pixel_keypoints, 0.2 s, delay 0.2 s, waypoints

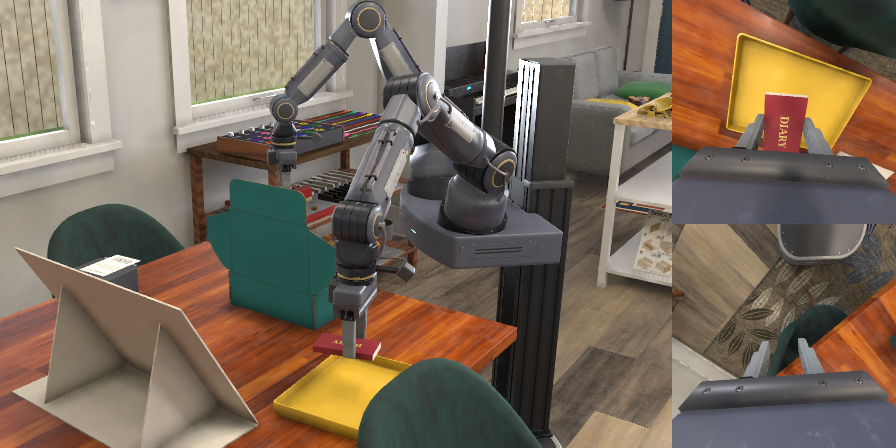R -138 -89 2145, 0 95 31, 23 30 -92, 40. L 33 210 1402, -1 95 31, -31 29 -91, 54. Base. Camera 734, 0 -95 -31

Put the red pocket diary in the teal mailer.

R448384500 L537536571535636573535614568 B500500500
